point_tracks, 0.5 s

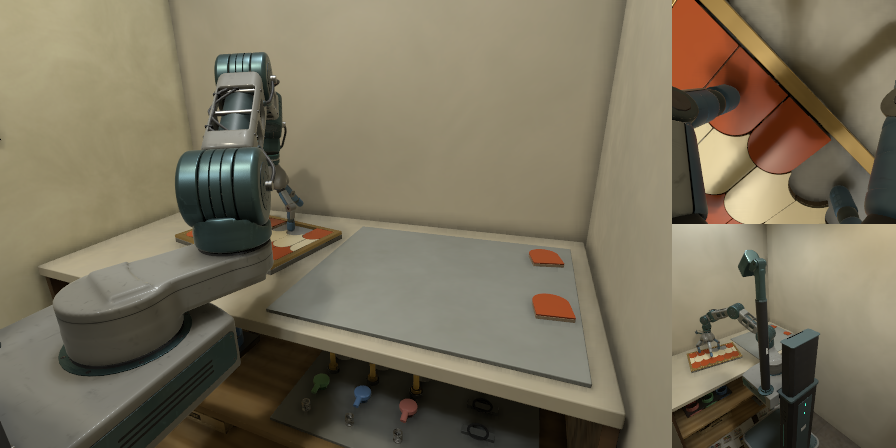R -186 -16 1123, -4 92 39, 78 27 -56, 126, tips 0 -64 157, 123 0 139, 0 81 155, -123 0 139. Base. Camera 379, -5 -94 -33
0: (267.8, 176.4, 1.076)
1: (251.6, 210.8, 1.164)
2: (287.5, 224.6, 1.082)
3: (0.000, -0.064, 0.157)
4: (0.123, 0.000, 0.139)
5: (0.000, 0.081, 0.155)
6: (-0.123, 0.000, 0.139)
base: (0.000, 0.000, 0.000)

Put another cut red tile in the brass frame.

0: (268.2, 177.0, 1.076)
1: (253.3, 211.7, 1.160)
2: (285.9, 224.6, 1.087)
4: (0.124, 0.000, 0.139)
5: (0.000, 0.066, 0.158)
6: (-0.123, 0.000, 0.138)
base: (0.000, 0.000, -0.001)
